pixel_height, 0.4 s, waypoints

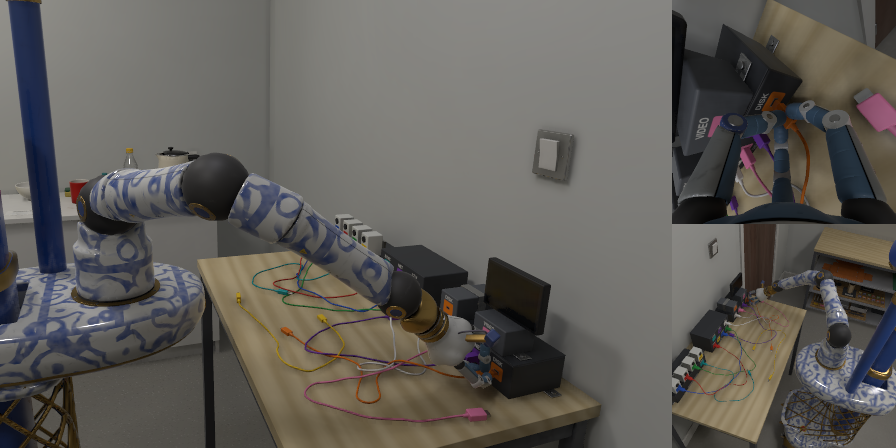R 282 505 858, 68 68 28, -62 73 -27, 7, tips 0 -6 142, 14 3 144, -14 4 144. Base. Camera 547, 1 27 96, 100 -4 0

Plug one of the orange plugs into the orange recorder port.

R486369042500500500493t500500499i484497492m516497492
